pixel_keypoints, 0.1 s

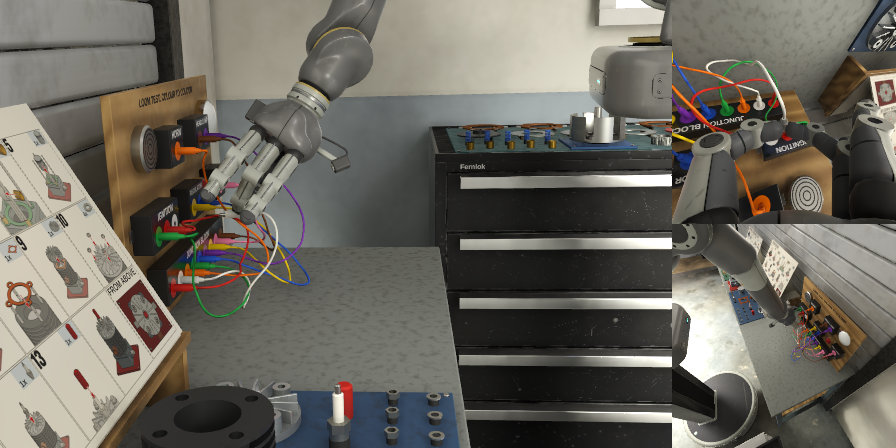R -140 -20 1088, -52 84 -11, 4 -11 -99, 2, tips 0 -14 159, 30 102 174, 0 12 162, -30 95 176. Base. Camera 411, -3 -97 -24

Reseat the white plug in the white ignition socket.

R446377496397476499395474504t500525481i500506496m500463468r500500500 B500500500
